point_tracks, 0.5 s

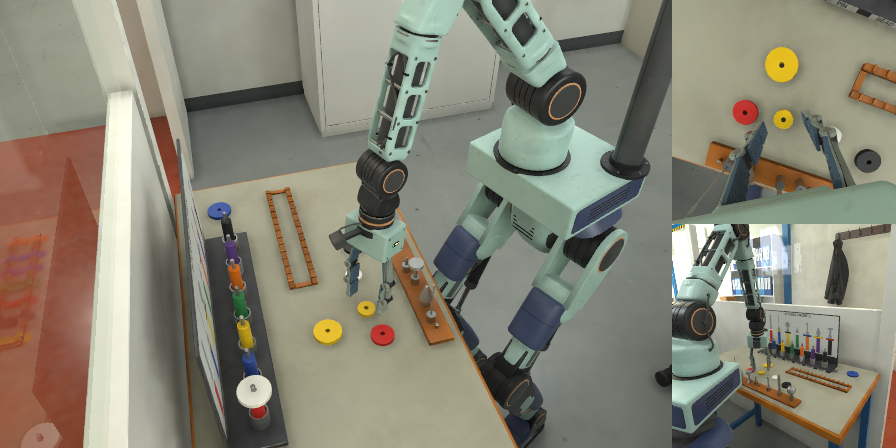R 61 137 1191, -6 80 59, -75 -43 51, 63. Base. Camera 946, -4 -74 -67
0: (372.0, 245.4, 1.120)
1: (383.2, 304.0, 1.170)
2: (350.2, 283.4, 1.212)
base: (0.000, 0.000, 0.000)

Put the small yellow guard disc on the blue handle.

0: (372.1, 252.7, 1.130)
1: (379.7, 308.5, 1.184)
2: (353.5, 291.7, 1.218)
